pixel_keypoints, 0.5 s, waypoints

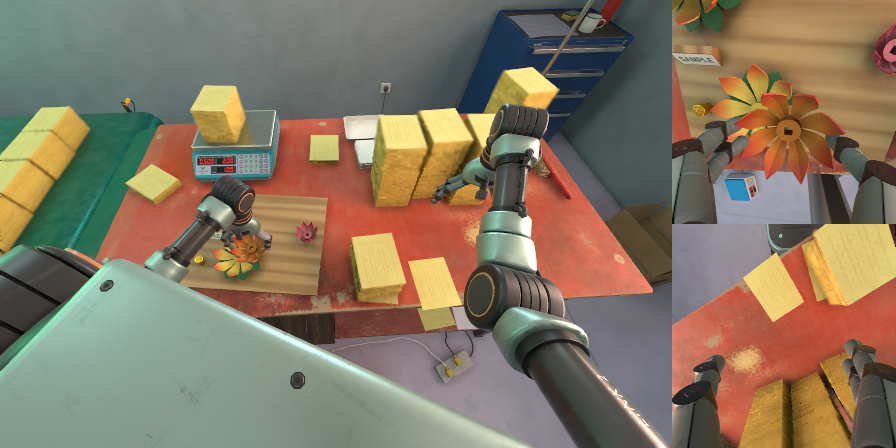R 330 -49 681, 0 55 84, -92 -32 21, 126, tips 0 -75 146, 12 74 147, -12 74 147. L -259 61 791, -13 54 83, 99 12 7, 87, tips 0 55 145, 12 -52 147, -12 -48 147. Base. Camera 1607, 0 -55 -84

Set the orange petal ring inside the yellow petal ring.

R649420500657483500599457500 L391492517415531507383525511t500492500i500507500m500504500 B500500500
